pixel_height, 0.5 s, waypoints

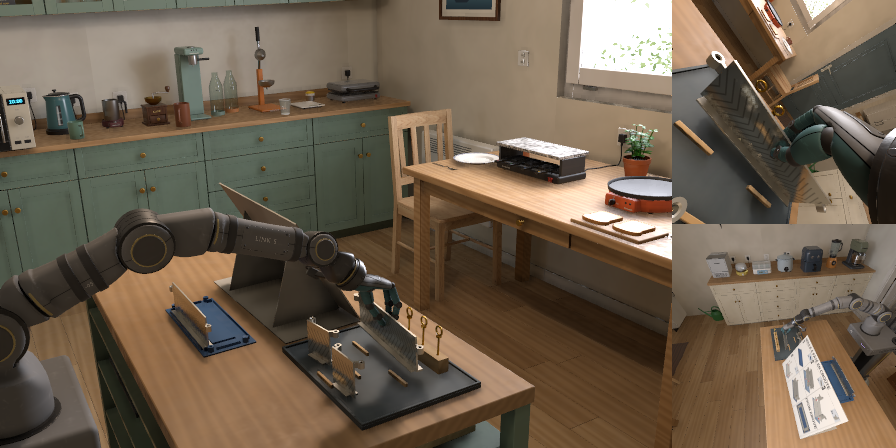R 72 615 1251, 20 98 -9, 87 -14 47, 0, tips 13 34 105, 18 46 105, 4 46 106. Base. Camera 716, -1 31 95, 100 4 0

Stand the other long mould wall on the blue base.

R350290169498499502500t501509497i499495498m500497498 B500500500
